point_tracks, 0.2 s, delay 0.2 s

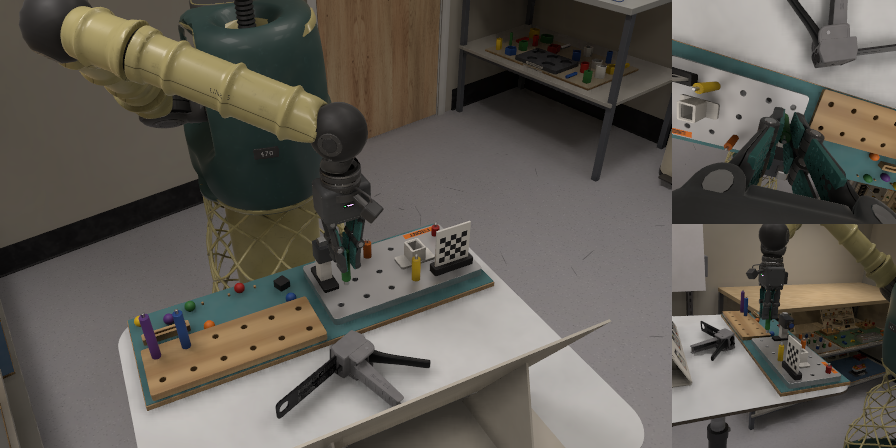R 15 51 1046, 5 80 59, -92 27 -29, 11. Camera 785, -6 -81 -59
0: (340.6, 194.0, 0.975)
1: (352.2, 250.7, 1.050)
2: (335.5, 255.9, 1.041)

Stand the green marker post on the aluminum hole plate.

0: (387.1, 191.7, 0.999)
1: (392.8, 248.2, 1.072)
2: (382.4, 251.5, 1.067)
